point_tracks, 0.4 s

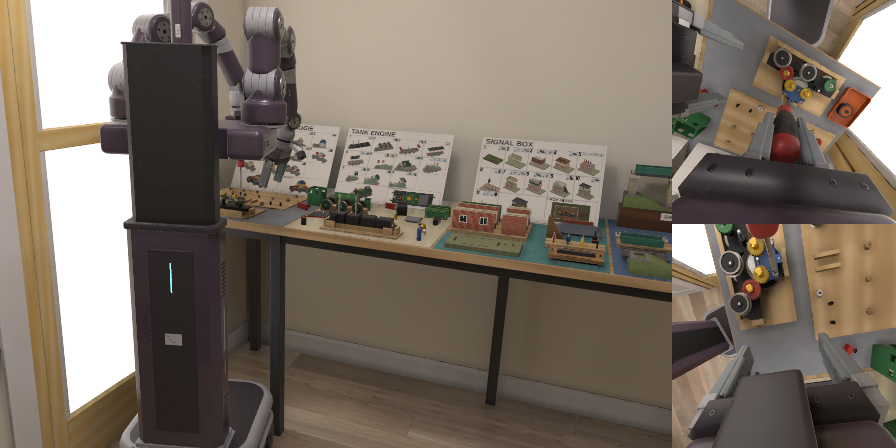R -222 -148 2046, -31 88 36, 37 -23 90, 94. L -330 -249 2073, -3 97 25, -99 -6 10, 30. Base. Camera 507, 3 -97 -26
0: (279.5, 147.0, 2.003)
1: (261.8, 182.5, 1.995)
2: (277.5, 176.9, 2.097)
10: (239.3, 115.8, 2.043)
11: (232.6, 150.7, 2.076)
12: (246.7, 151.3, 2.071)
base: (0.000, 0.000, 0.000)

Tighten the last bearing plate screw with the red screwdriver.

10: (239.6, 116.7, 2.043)
11: (237.8, 151.1, 2.090)
12: (241.7, 152.7, 2.056)
